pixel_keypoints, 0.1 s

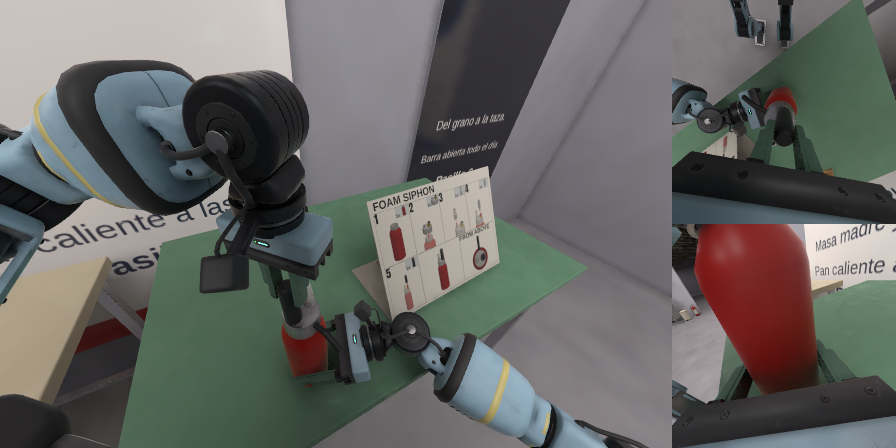R -65 255 436, -98 21 4, -10 -60 79, 76. L -63 90 298, 0 80 60, -93 -23 29, 26. Base. Head 12 37. Camera 520, 0 -80 -60

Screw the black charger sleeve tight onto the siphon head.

R526676499466731510466661490 L436490502444586516459613485 B500500500 E499500
